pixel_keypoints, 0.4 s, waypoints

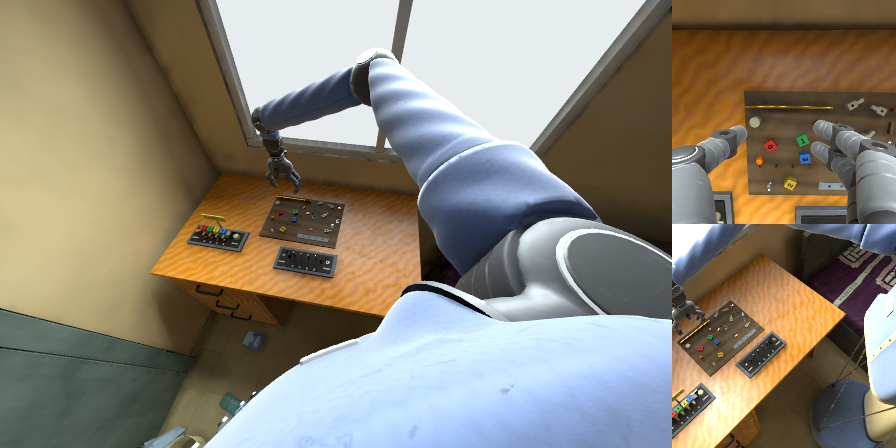R -244 -182 1097, 2 55 84, 97 19 -14, 86, tips 0 -60 177, 15 48 178, -15 48 178. Base. Head -30 53. Camera 1666, 0 -60 -80

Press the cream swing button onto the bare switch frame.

R438425539437449531451454535t500517500i500481500m500481500 B500500500
